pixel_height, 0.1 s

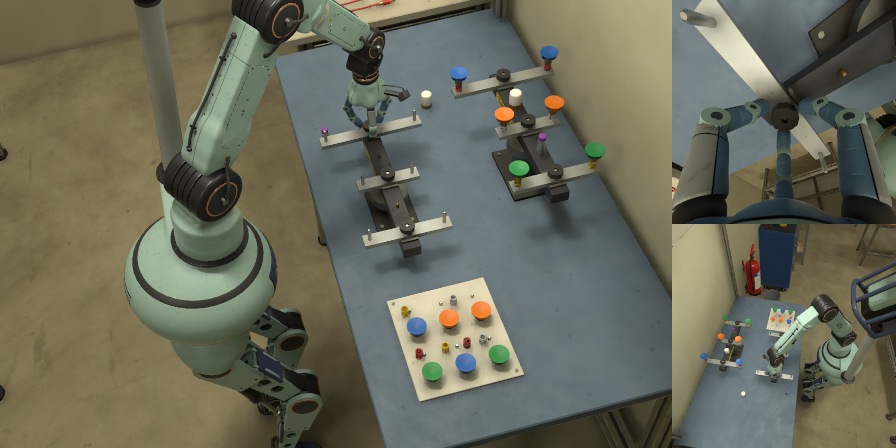R -57 1477 1484, 0 100 0, -78 0 -62, 39, tips 0 -27 147, 24 14 146, -24 14 147. Base. Camera 1597, -7 78 62, 100 9 0

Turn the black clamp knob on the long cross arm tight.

R369123119500500500490t500505500i496497500m505498500 B500500500
